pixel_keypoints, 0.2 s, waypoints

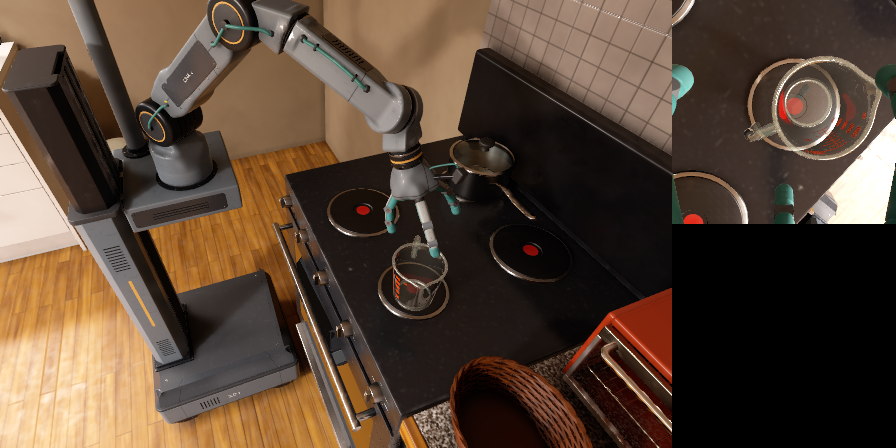R 181 8 825, 33 81 48, -82 50 -28, 141, tips 0 -78 146, 68 39 147, -67 39 146. Camera 1656, 0 -72 -69

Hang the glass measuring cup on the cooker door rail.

R567454467615504465543558486i500500500m500500500
